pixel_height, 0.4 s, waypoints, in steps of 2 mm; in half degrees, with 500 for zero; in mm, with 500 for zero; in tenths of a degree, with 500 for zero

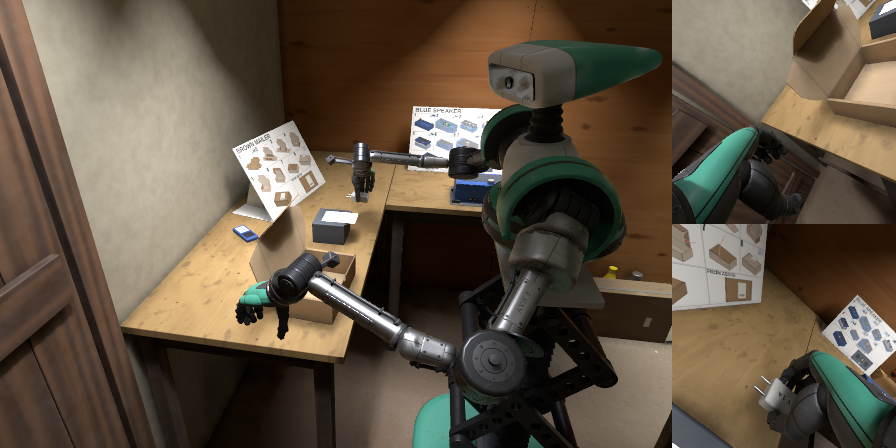R 72 667 1497, 1 100 6, 11 -6 99, 35, tips 16 18 124, 21 69 125, 4 68 125, -13 66 121, -27 64 109. L -148 621 741, -8 100 6, 73 9 -68, 59, tips 15 -10 124, 21 -84 125, 4 -84 125, -13 -84 122, -28 -86 109. Base. Camera 1572, -1 46 89, 100 1 0

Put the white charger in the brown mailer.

R357193463499449500485t500515497i500492498m500496499r500498499 L268323475500500500501t500500500i500500500m500500500l500500500 B500500500
